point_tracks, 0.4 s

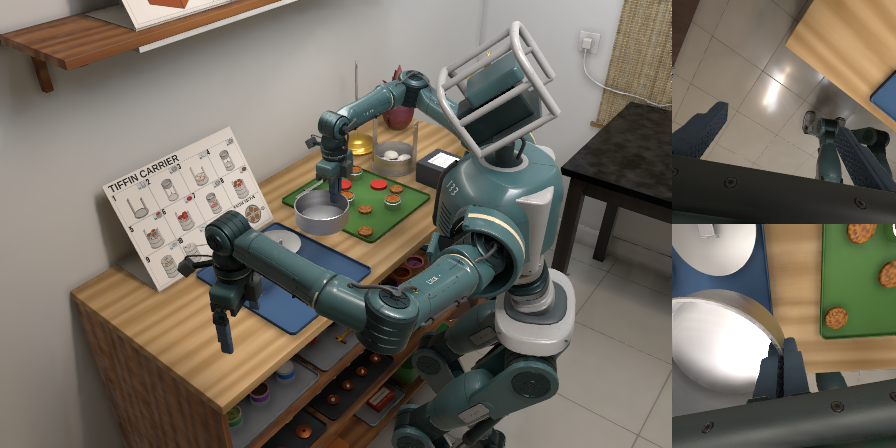R -1 -71 1644, 2 82 57, 52 -50 70, 3. L -176 186 1156, 2 82 57, 30 -55 78, 110. Base. Camera 1050, -3 -82 -57
0: (333.4, 156.0, 1.576)
1: (332.3, 198.1, 1.637)
2: (336.8, 194.0, 1.652)
10: (233.2, 273.1, 1.088)
11: (254.6, 300.7, 1.207)
12: (224.9, 347.8, 1.106)
base: (0.000, 0.000, 0.000)

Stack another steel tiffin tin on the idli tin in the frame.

0: (348.5, 134.3, 1.641)
1: (347.3, 175.3, 1.703)
2: (350.9, 172.0, 1.717)
10: (233.3, 272.9, 1.088)
11: (254.6, 300.6, 1.207)
12: (225.0, 347.6, 1.105)
